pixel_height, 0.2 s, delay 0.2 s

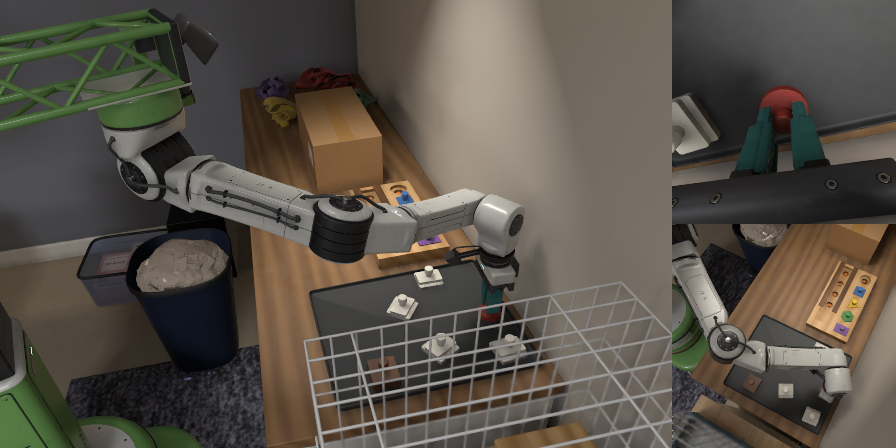R 277 816 840, 1 100 0, -12 0 99, 18. Base. Camera 852, -4 57 82, 100 7 0

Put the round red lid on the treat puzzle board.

R488291060500500500482
